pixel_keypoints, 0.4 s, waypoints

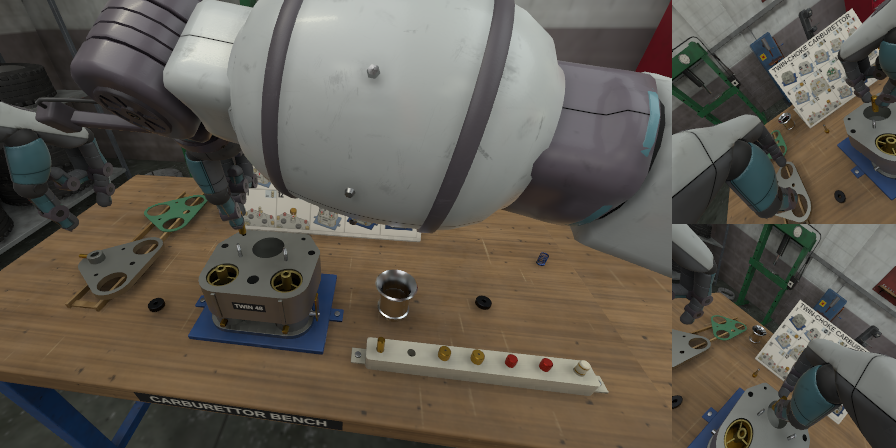R -145 -19 458, 2 77 63, 1 -63 77, 0, tips 21 45 153, 24 71 155, 9 55 79. L -366 -27 454, 0 81 59, -19 58 -80, 23, tips 21 -28 154, 23 -88 155, 8 -54 93. Camera 1284, -1 -81 -59

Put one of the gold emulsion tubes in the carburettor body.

R359386585380496575382484572t501511497i502490496m500500500 L204348499236483495262458503t500500500i500500500m500500500
